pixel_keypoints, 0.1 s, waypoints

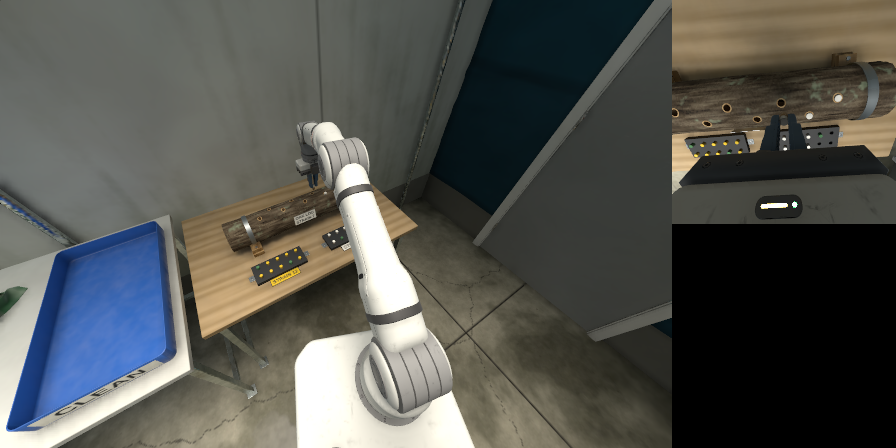R -97 -170 949, 0 67 75, 86 -38 33, 11. Camera 793, 0 -67 -75

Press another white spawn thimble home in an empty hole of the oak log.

R472402509473440511477438506
